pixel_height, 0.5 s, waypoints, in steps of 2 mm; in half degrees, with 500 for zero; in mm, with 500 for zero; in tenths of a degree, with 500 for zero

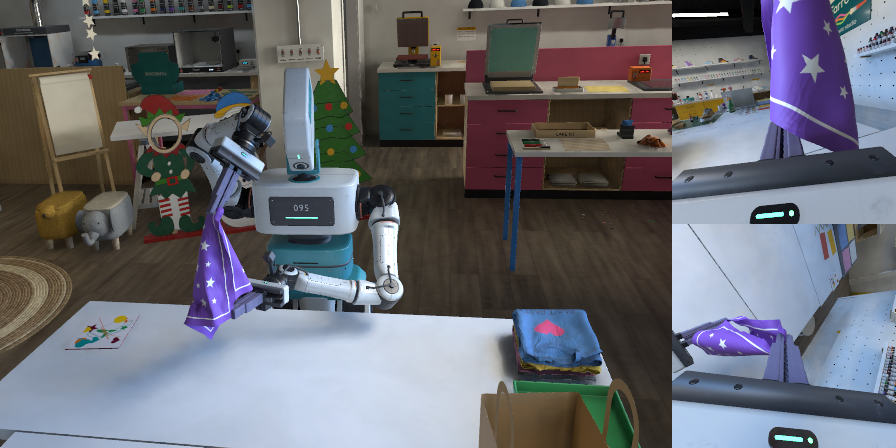R -307 476 1375, -37 70 -62, -64 -67 -37, 3. L -284 735 1355, -43 -9 -90, -90 0 43, 2. Base. Camera 1725, -1 35 94, 100 4 0

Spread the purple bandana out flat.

R213210625500500500501 L232312495500500500498 B500500500
